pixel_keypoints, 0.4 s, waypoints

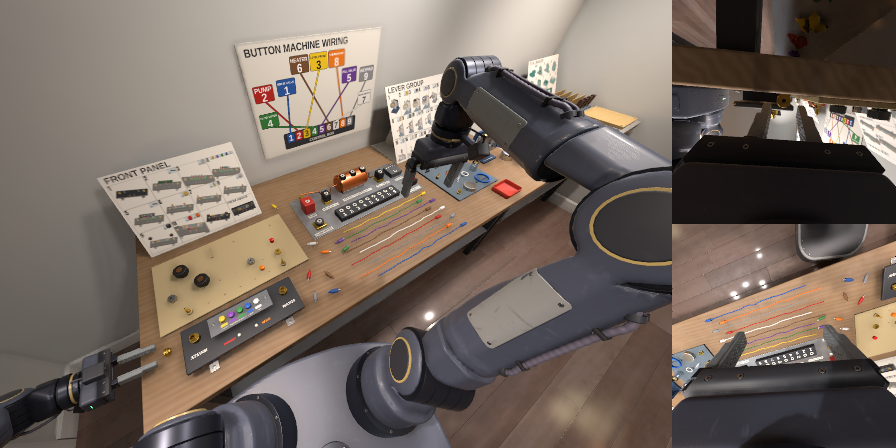R 222 -91 542, 0 66 75, -95 23 -20, 110. L -488 352 590, 78 -17 60, -55 -63 55, 36. Base. Camera 704, 0 -66 -75

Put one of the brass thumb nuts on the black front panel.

R608373500 L266728531327676527330705529 B500500500
